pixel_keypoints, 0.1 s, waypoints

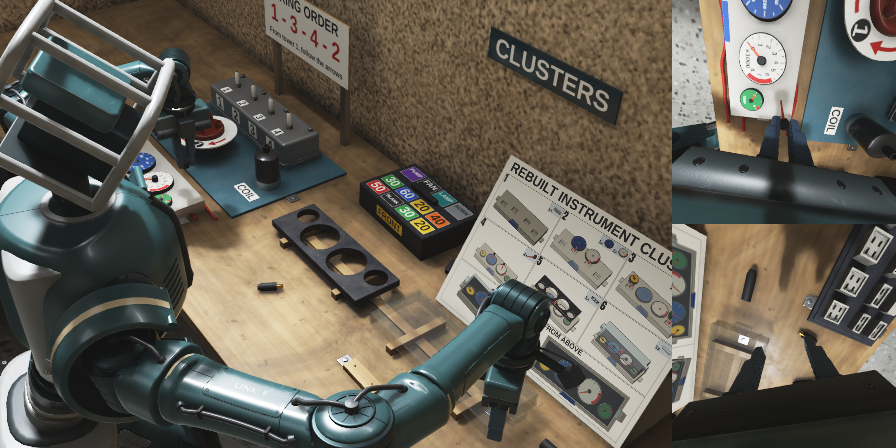R 233 272 1178, 0 79 62, -34 58 -74, 55. L -310 -131 1705, 0 80 60, 88 -28 38, 12. Base. Camera 1049, 0 -79 -61

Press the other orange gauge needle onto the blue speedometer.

R672697500666756500656814500 L322311520334384519326388521 B500500500
